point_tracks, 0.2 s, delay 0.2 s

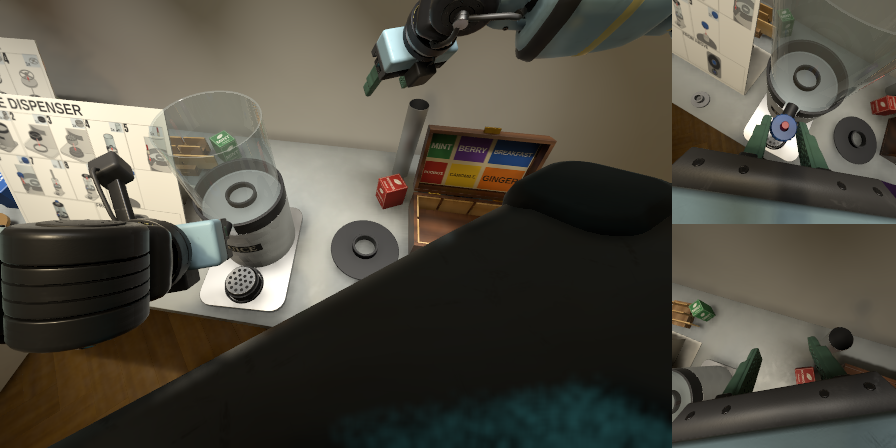R 95 -259 488, -22 0 97, 93 -31 21, 65. L -189 18 379, -12 -8 99, 98 -15 10, 35. Base. Camera 543, 0 -55 -83
0: (421.6, 38.9, 0.371)
1: (365.7, 87.6, 0.479)
2: (406.3, 78.7, 0.497)
10: (158.1, 251.1, 0.261)
11: (223.5, 232.7, 0.382)
12: (183.8, 238.8, 0.377)
base: (0.000, 0.000, 0.000)

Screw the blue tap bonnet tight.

0: (421.5, 38.8, 0.371)
1: (365.6, 87.6, 0.479)
2: (406.2, 78.6, 0.497)
10: (115.8, 248.1, 0.265)
11: (217.5, 242.9, 0.375)
12: (190.0, 231.1, 0.387)
